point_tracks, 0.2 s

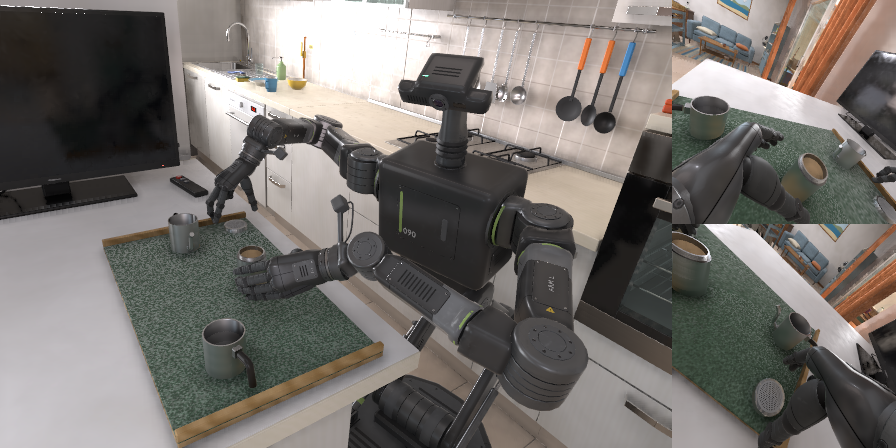R -263 -31 1155, -6 89 45, -76 25 -59, 96, tips 16 -11 123, 24 105 125, 6 101 126, -9 40 66, -22 39 59. L -136 81 868, -57 8 82, 79 -23 57, 96, tips 15 12 123, 21 -106 124, 4 -106 125, -13 -107 122, -28 -104 102. Base. Camera 561, 6 -89 -45
0: (231.6, 167.5, 1.101)
1: (253.3, 206.1, 1.189)
2: (213.1, 216.6, 1.120)
3: (0.016, -0.011, 0.123)
4: (0.024, 0.105, 0.125)
5: (0.006, 0.101, 0.126)
6: (-0.009, 0.040, 0.066)
7: (-0.022, 0.039, 0.059)
10: (295.9, 264.6, 0.770)
11: (290.5, 256.4, 0.901)
12: (238.4, 273.5, 0.835)
13: (0.015, 0.012, 0.123)
14: (0.021, -0.106, 0.124)
15: (0.004, -0.106, 0.125)
16: (-0.013, -0.107, 0.122)
17: (-0.028, -0.104, 0.102)
base: (0.000, 0.000, 0.000)

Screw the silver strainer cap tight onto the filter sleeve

0: (231.7, 167.5, 1.100)
1: (253.3, 206.1, 1.189)
2: (213.1, 216.6, 1.120)
3: (0.015, -0.008, 0.124)
4: (0.024, 0.104, 0.125)
5: (0.006, 0.102, 0.126)
6: (-0.010, 0.040, 0.065)
7: (-0.021, 0.039, 0.059)
15: (0.004, -0.105, 0.125)
16: (-0.013, -0.106, 0.122)
